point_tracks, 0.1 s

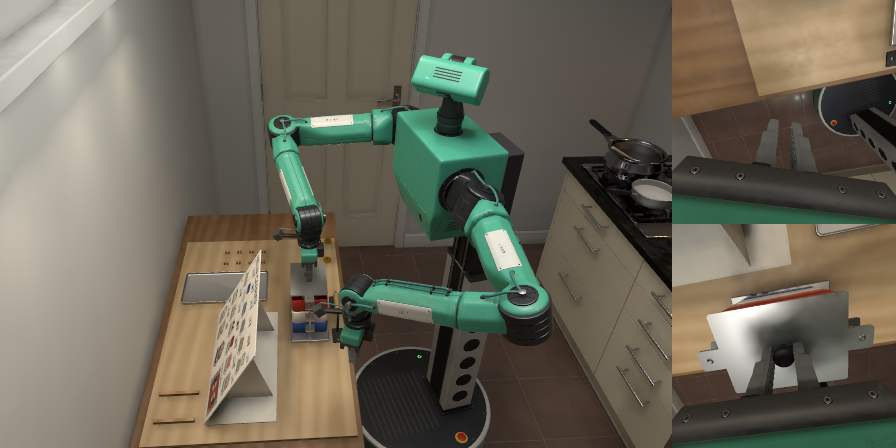R -84 155 1705, -3 81 58, -8 -58 81, 23. L 46 330 1389, -2 82 57, 31 -54 78, 14. Base. Camera 1308, 2 -82 -57
0: (307.6, 242.5, 1.636)
1: (308.1, 277.9, 1.688)
2: (307.4, 268.9, 1.723)
10: (355.5, 320.0, 1.320)
11: (355.3, 349.4, 1.402)
12: (351.5, 359.2, 1.376)
base: (0.000, 0.000, 0.000)

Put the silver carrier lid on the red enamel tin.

0: (307.6, 243.1, 1.637)
1: (307.8, 276.1, 1.698)
2: (307.5, 271.8, 1.714)
